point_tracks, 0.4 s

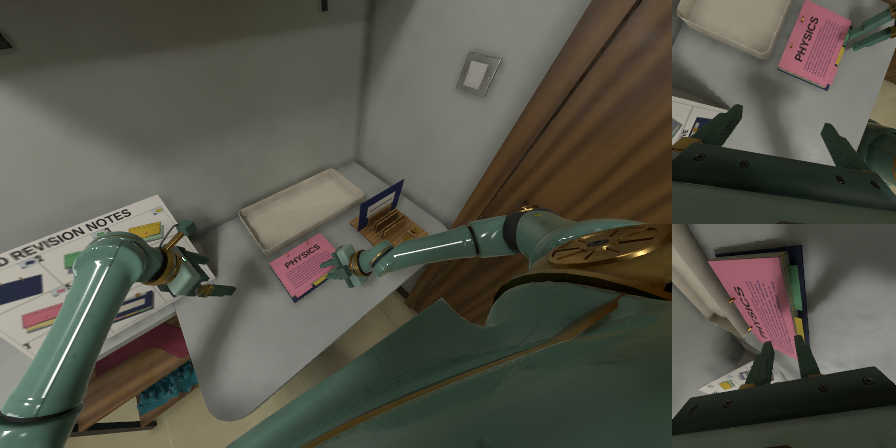R -27 142 688, -69 27 67, 46 88 11, 30. L -292 123 544, 27 32 91, 75 52 -41, 110. Base. Head -31 50. Camera 682, 0 -64 -77
0: (355.5, 263.4, 0.607)
1: (322.5, 262.4, 0.685)
2: (330.0, 276.2, 0.691)
10: (167.7, 266.8, 0.435)
11: (229.6, 291.0, 0.517)
12: (201.2, 258.0, 0.570)
base: (0.000, 0.000, 0.000)
head: (-0.537, 0.872)

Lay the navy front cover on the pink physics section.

0: (361.2, 251.3, 0.591)
1: (326.8, 252.4, 0.669)
2: (335.2, 266.1, 0.676)
10: (167.7, 266.8, 0.435)
11: (229.7, 291.1, 0.517)
12: (201.2, 258.1, 0.570)
